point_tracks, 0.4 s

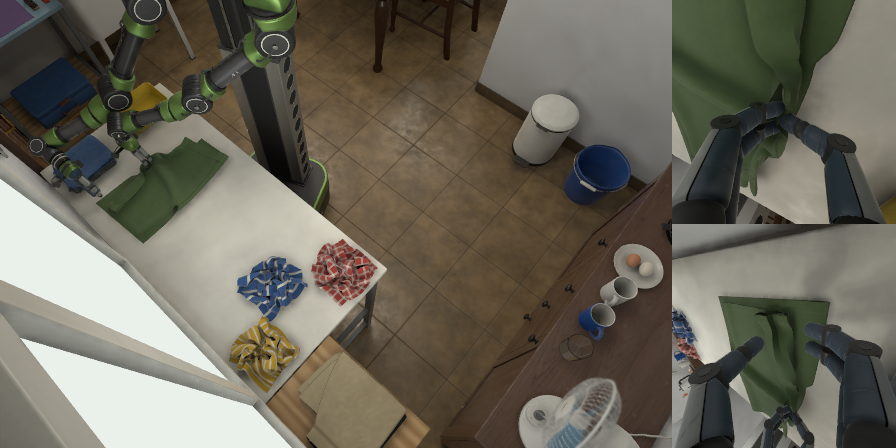R -920 -121 1751, 49 65 58, -63 -20 75, 44, tips 0 -31 146, 12 30 147, -12 31 147. L -767 -250 1843, 30 58 76, -75 -35 56, 0, tips 0 3 141, 12 -7 144, -12 -9 144. Base. Camera 1827, -3 -42 -91
0: (69.5, 168.9, 1.681)
1: (97.3, 192.7, 1.726)
2: (93.3, 190.2, 1.775)
3: (0.000, -0.031, 0.146)
4: (0.012, 0.030, 0.147)
5: (-0.012, 0.031, 0.147)
10: (126.0, 139.9, 1.752)
11: (143.8, 160.5, 1.849)
12: (146.4, 161.9, 1.838)
13: (0.000, 0.003, 0.141)
14: (0.012, -0.007, 0.144)
15: (-0.012, -0.009, 0.144)
base: (0.000, 0.000, 0.000)

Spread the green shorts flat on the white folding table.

10: (126.5, 141.0, 1.761)
11: (144.4, 161.7, 1.857)
12: (146.9, 163.0, 1.846)
13: (0.000, -0.011, 0.132)
14: (0.012, 0.007, 0.137)
15: (-0.012, 0.006, 0.137)
